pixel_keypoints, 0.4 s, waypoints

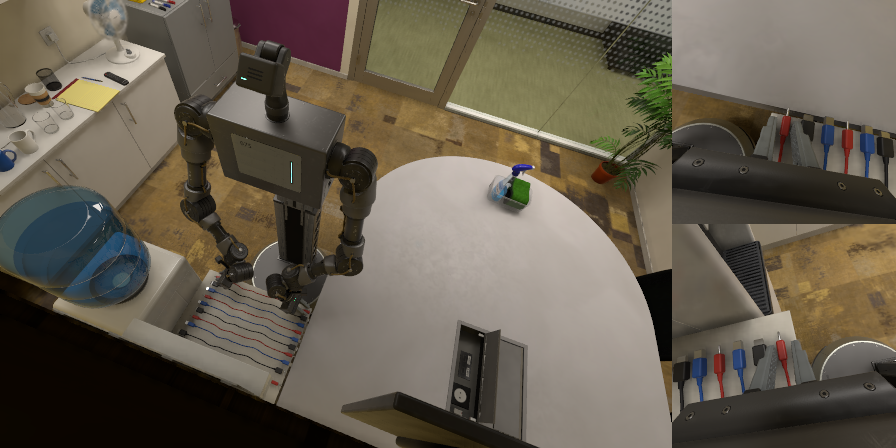R -508 232 1396, -66 20 72, 34 -78 52, 21. L -132 368 1360, 49 61 62, -33 79 -52, 21. Base. Camera 2128, 11 -52 -85

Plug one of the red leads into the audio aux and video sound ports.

R396574500383580504386574496 L452606500468630504469623496 B500500500
